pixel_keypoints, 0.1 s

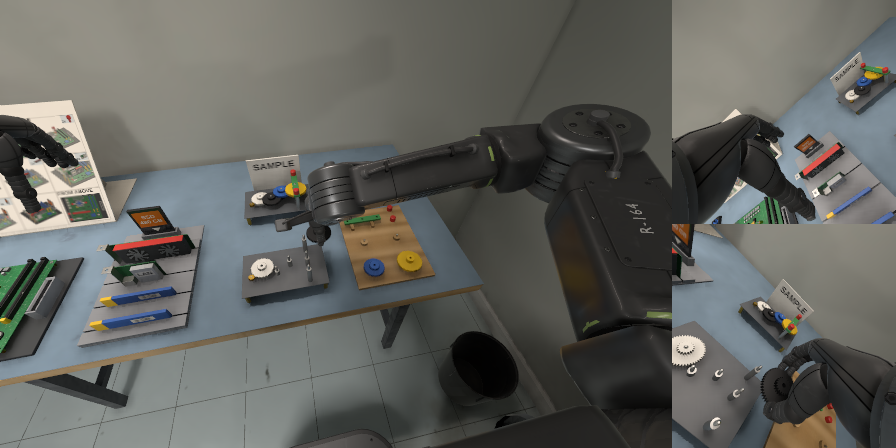R -38 15 552, 0 68 73, -26 -71 66, 42, tips 13 12 104, 20 66 105, 5 67 105, -8 34 48, -18 34 43. L -391 -59 368, 0 68 73, 21 72 -67, 81, tips 13 10 103, 18 -89 104, 3 -90 105, -11 -90 102, -24 -88 86. Base. Head -12 47. Camera 533, 0 -68 -73

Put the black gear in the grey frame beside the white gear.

R441462460451543474450516460t500513498i499493499m500493498r500500501l501500500 L135298500196472500233404500 B500500500 E501499
